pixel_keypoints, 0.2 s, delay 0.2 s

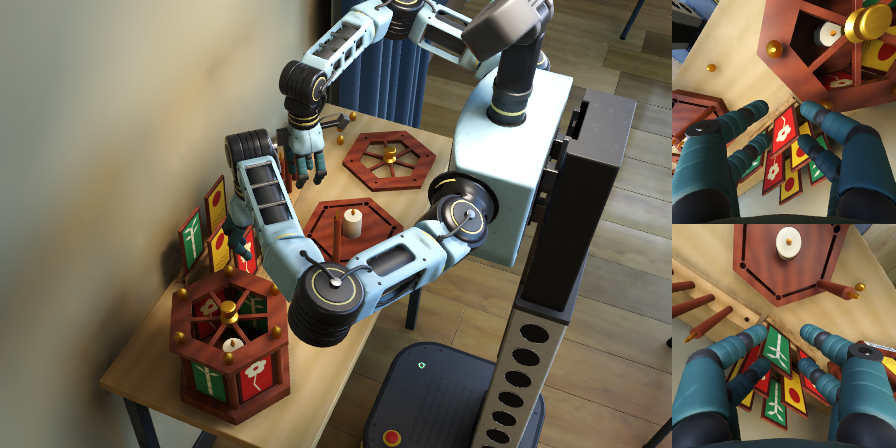R -63 -101 1540, -2 69 72, 35 68 -64, 28, tips 19 -22 131, 19 22 131, -19 22 131, -19 -21 131. L -143 36 1389, -2 68 73, -93 25 -26, 27, tips 18 22 131, 19 -22 131, -19 -22 131, -19 22 131. Base. Camera 1285, 2 -68 -73

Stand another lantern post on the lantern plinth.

R436317547436376543442395547t500500500i500500500m500500499r500500500 L417458500407534499435523500t500500500i500500500m500500500r500500500 B500500500
